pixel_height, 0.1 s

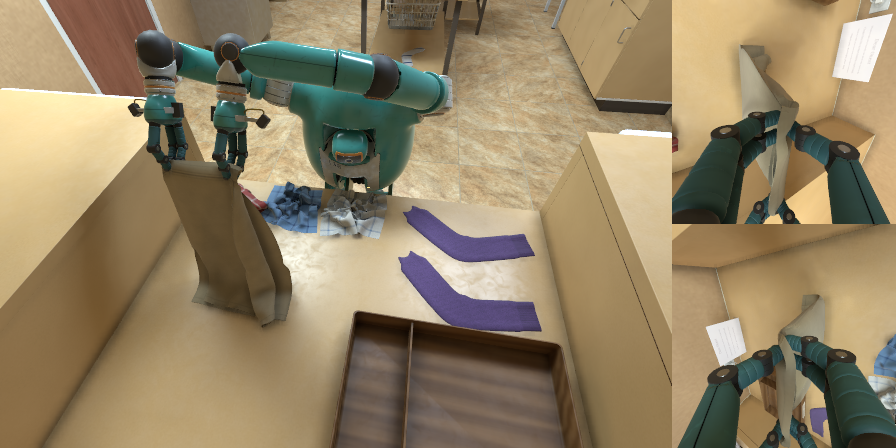R -399 498 606, -6 83 -55, 18 55 82, 0, tips 0 -8 143, 12 7 145, -12 8 145. L -256 496 570, -17 83 -53, -18 -55 -81, 0, tips 0 8 144, 12 -9 146, -12 -8 146. Base. Camera 878, -4 77 64, 100 5 0

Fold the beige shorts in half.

R162162399493500502501t500516491i500487494m500486493 L223170402492500502499t500482490i500517492m500516493 B500500500
